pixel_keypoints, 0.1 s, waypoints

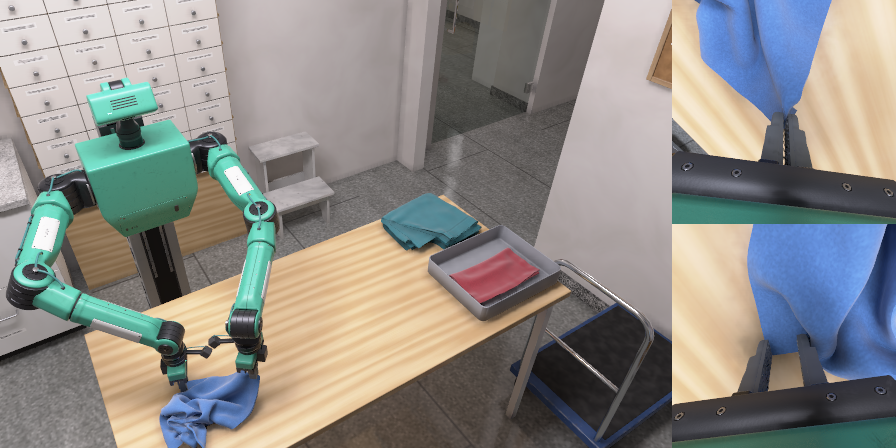R -449 473 1588, 2 79 62, 21 60 -77, 28. L -232 420 1513, 1 78 63, 15 -62 77, 3. Base. Camera 1369, -1 -79 -62

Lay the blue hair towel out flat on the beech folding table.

R340699501348730499348746503 L413680499419713501415728497 B500500500
